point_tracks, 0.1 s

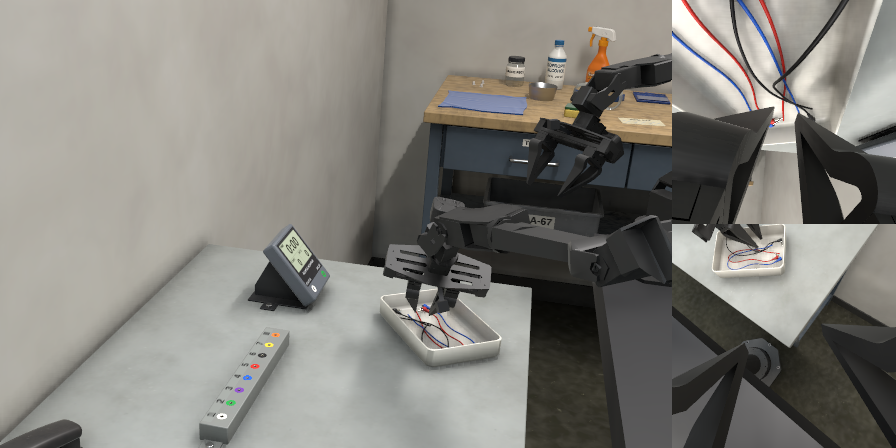R 353 -64 1357, -51 86 -1, -57 -33 75, 66. L 134 124 1237, -11 60 79, -98 -21 2, 20. Camera 1440, 4 -93 -36
0: (583.8, 122.2, 1.358)
1: (567.5, 192.2, 1.325)
2: (527.8, 176.8, 1.390)
10: (440.5, 259.8, 1.142)
11: (410.5, 301.8, 1.238)
12: (436.3, 307.4, 1.237)

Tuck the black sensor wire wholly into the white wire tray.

10: (432.7, 239.1, 1.124)
11: (408.8, 285.5, 1.220)
12: (438.0, 290.7, 1.215)
